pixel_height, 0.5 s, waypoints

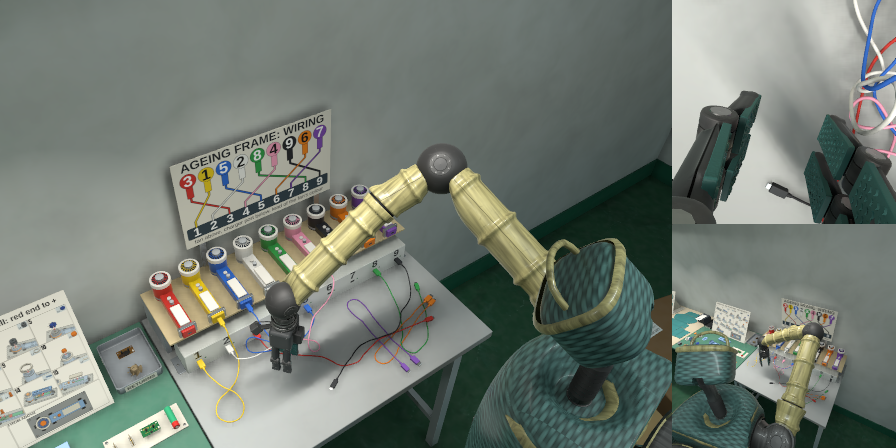R -104 1340 917, -1 100 0, 26 1 97, 46. Camera 1464, 1 68 73, 100 -2 0

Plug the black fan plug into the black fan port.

R308354125500594500514
